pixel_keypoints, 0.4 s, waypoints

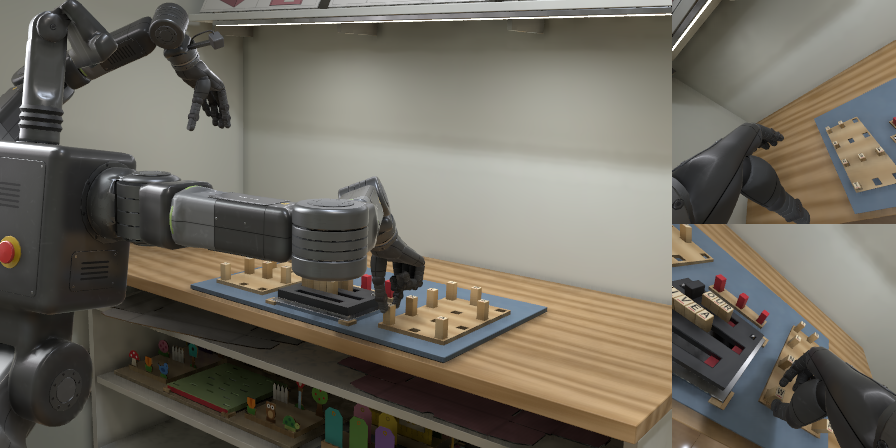R 97 140 1408, -2 98 19, 64 -13 76, 10, tips 15 29 124, 15 64 126, 7 44 74, -10 40 66, -21 39 60. L -268 -211 1667, -2 98 19, -47 16 -87, 96, tips 15 12 123, 21 -106 124, 4 -106 125, -13 -107 122, -28 -104 102. Base. Camera 466, 2 -98 -19

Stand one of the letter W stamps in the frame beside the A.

R555518500550618503557615498t501504500i501492500m500500500r500500499l500501499 L372263500356352500389348500 B501500500
